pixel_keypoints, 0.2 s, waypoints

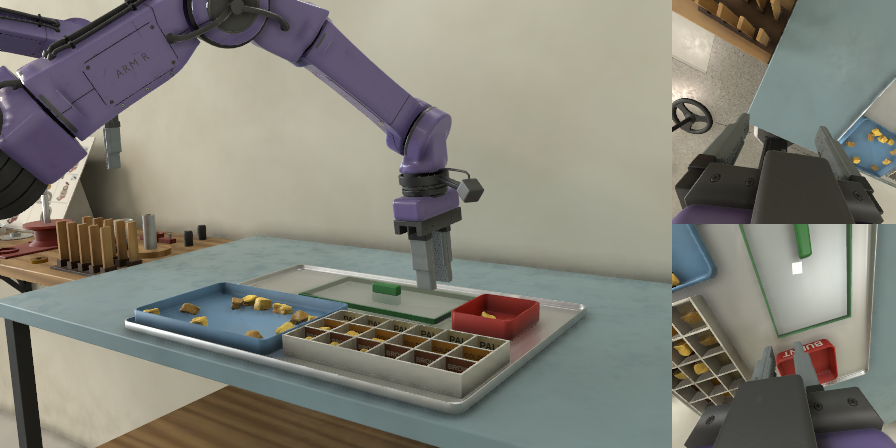R 141 75 1015, 13 97 21, 68 -24 69, 28. L -451 -113 1299, 3 98 17, 94 3 -33, 94. Base. Camera 327, -3 -98 -17

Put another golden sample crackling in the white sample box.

R542454522538580522560568519 L248307500 B500500500
